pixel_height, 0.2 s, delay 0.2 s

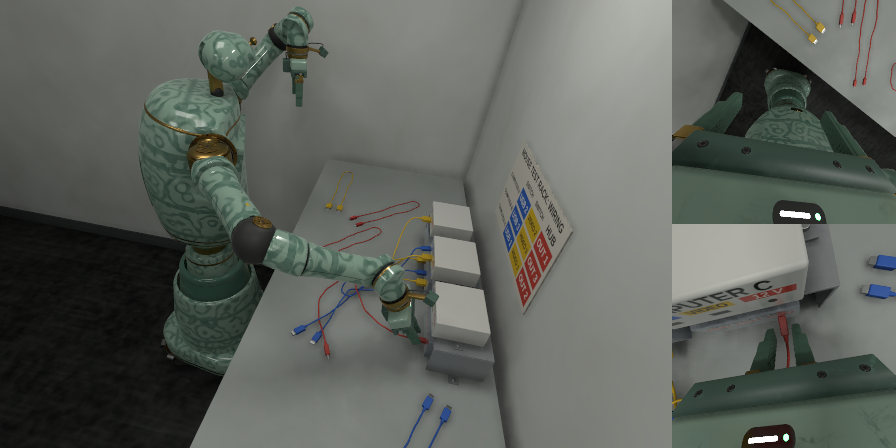R 250 748 555, 50 86 -9, -19 1 -98, 23. L -99 400 1209, 0 100 0, 18 0 -98, 110. Base. Camera 793, 4 60 80, 100 -7 0

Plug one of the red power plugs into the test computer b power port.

R388326075499536501503 L296095393 B500500500
